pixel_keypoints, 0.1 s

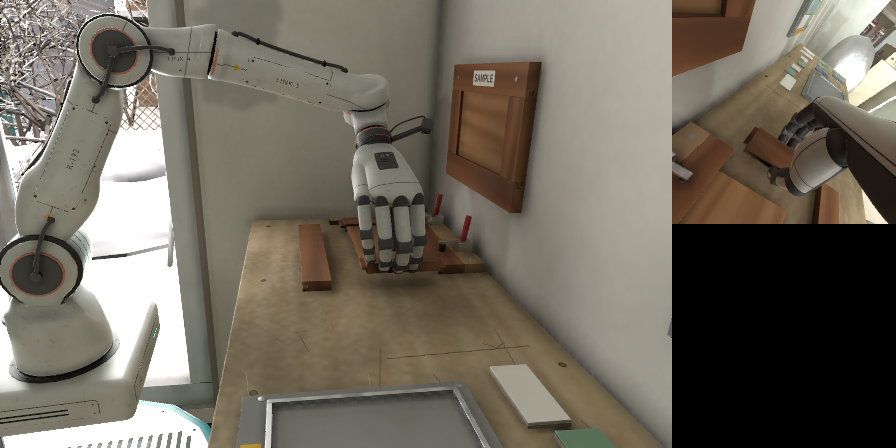R 113 54 800, 6 95 31, 17 30 -94, 44, tips 23 34 176, 29 99 178, 6 99 178, -18 97 173, -39 97 155. Camera 356, 0 -95 -32

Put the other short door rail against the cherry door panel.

R563450505560540498569556515t499535489i499479495m500489497r500495499l500500500
